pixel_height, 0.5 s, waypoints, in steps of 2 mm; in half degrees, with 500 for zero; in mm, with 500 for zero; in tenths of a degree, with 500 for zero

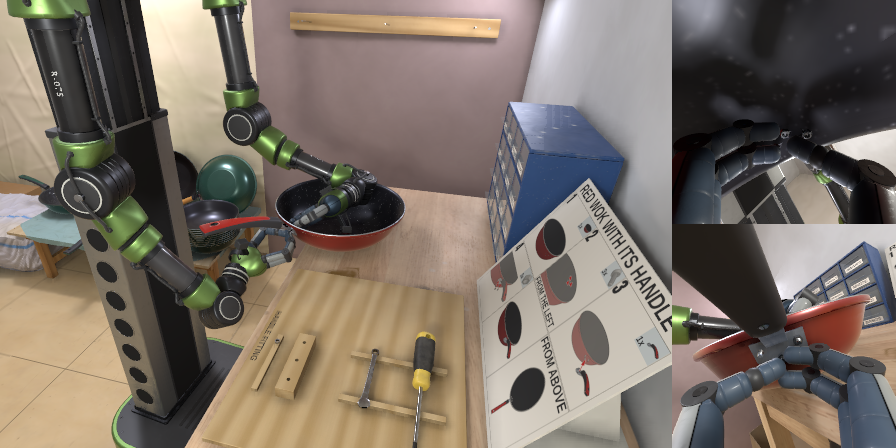R -99 510 859, 79 -34 51, 60 24 -77, 0, tips 0 -7 130, 12 9 131, -12 1 128. L -95 497 864, -82 33 -46, 23 -55 -81, 5, tips 0 11 128, 12 -12 130, -12 -10 129. Base. Camera 1439, 1 49 87, 100 -2 0

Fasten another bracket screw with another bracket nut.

R290232464t500507496i500490494m500498499 L293227472586452559502t500502501i500500501m500498501 B500500500
